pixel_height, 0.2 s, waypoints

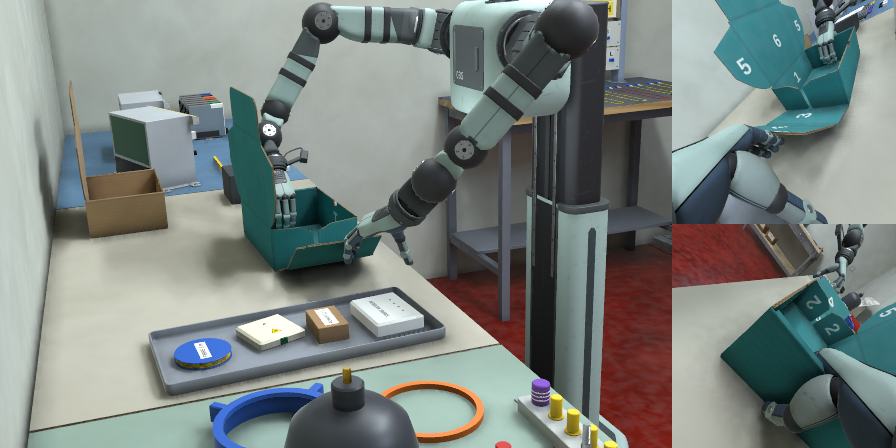R -135 521 1726, 0 100 -1, 28 0 -96, 18, tips 13 24 104, 17 55 105, 4 54 105, -10 55 102. L 50 473 1339, 1 95 32, 94 9 -32, 81, tips 13 11 103, 18 -89 104, 3 -90 106, -11 -90 102. Base. Camera 537, -2 29 96, 100 5 0

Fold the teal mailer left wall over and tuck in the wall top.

R287224009500500499501t500500500i500500500m500500500r500500500 L373250068504504514499t500499501i500500500m500500500r500501500 B500500500
